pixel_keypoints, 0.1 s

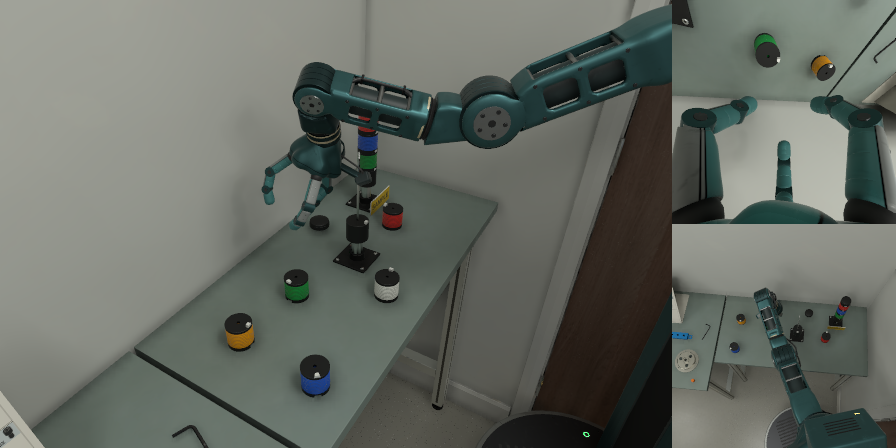R -81 -27 940, -42 80 43, -65 6 -76, 71, tips 0 -44 153, 38 22 152, -38 22 152. Camera 718, -1 -83 -56

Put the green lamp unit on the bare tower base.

R482405510473485511436489507t500500500i500500500m500500500
